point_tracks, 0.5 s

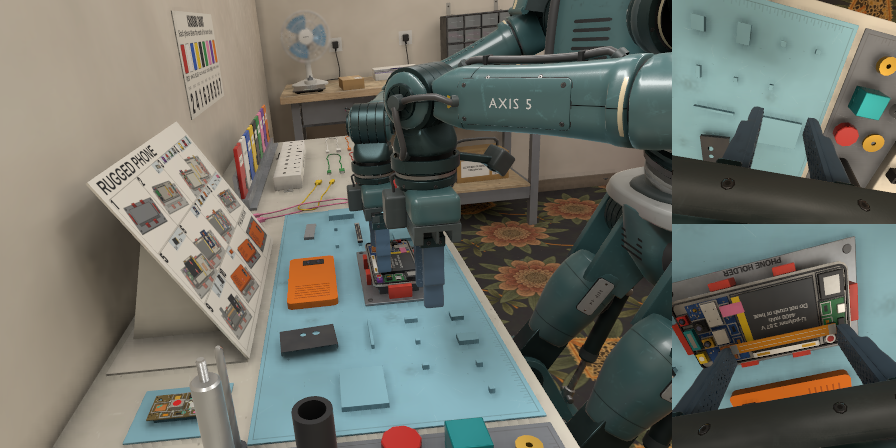R 72 44 875, 9 93 35, 4 34 -94, 98. L 104 69 598, 9 93 35, 3 35 -94, 40. Base. Camera 408, -9 -93 -35
0: (374.0, 179.2, 0.833)
1: (375.3, 236.4, 0.930)
2: (383.5, 264.7, 0.819)
10: (424.8, 181.6, 0.556)
11: (433.5, 297.3, 0.570)
12: (423.2, 272.9, 0.626)
base: (0.000, 0.000, 0.000)

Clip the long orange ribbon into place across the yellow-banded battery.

0: (374.3, 184.4, 0.837)
1: (375.7, 241.0, 0.933)
2: (383.5, 269.3, 0.824)
10: (424.6, 181.8, 0.556)
11: (433.4, 297.5, 0.570)
12: (423.0, 273.0, 0.626)
